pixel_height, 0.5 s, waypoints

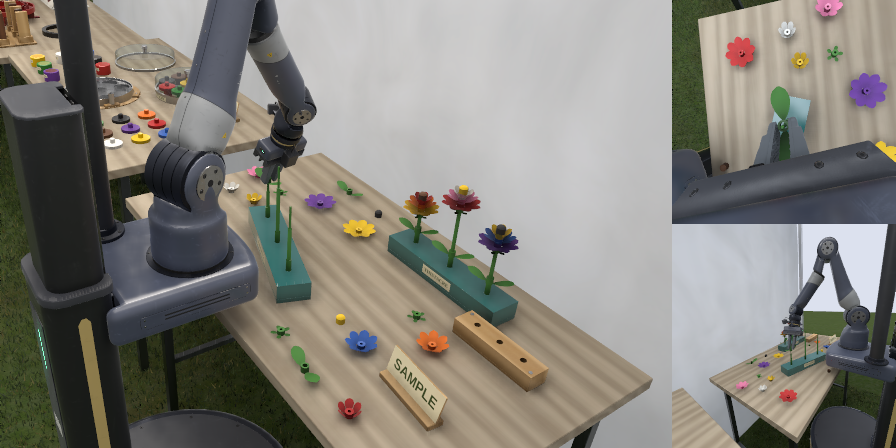R -111 720 1407, -27 92 29, 72 0 69, 15. Base. Camera 876, 3 51 86, 100 -6 0

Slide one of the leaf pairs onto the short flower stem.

R269186128500500500496 B500500500
